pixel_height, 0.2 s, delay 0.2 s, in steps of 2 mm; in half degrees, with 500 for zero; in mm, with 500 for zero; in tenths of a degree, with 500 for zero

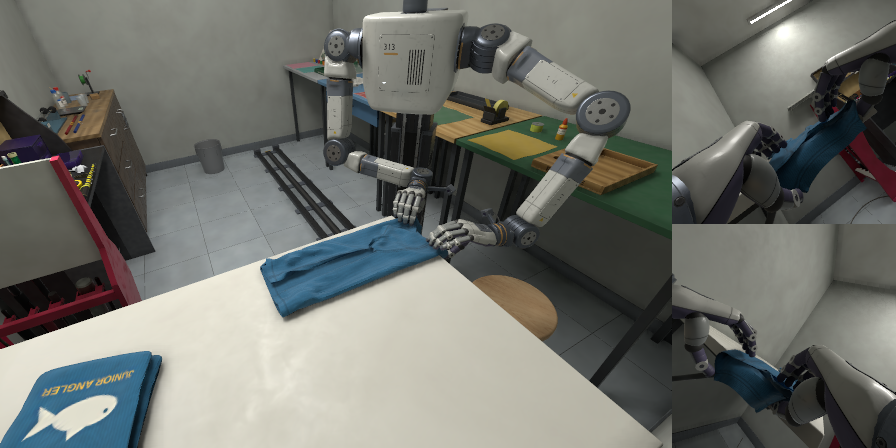R 191 551 760, -32 57 -76, -22 -82 -53, 24, tips 15 28 124, 21 66 125, 4 67 125, -12 65 122, -28 68 110. L 249 565 661, -81 57 -15, 56 82 11, 64, tips 15 -7 124, 21 -86 125, 4 -86 125, -13 -87 121, -27 -87 109. Base. Camera 1362, -3 58 81, 100 5 0

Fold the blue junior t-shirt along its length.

R410223405500500500487t500506500i500492500m500492500r500493500l500493500 L441248398500500500504t500502500i500499500m500498500r500498500l500497500 B500500500
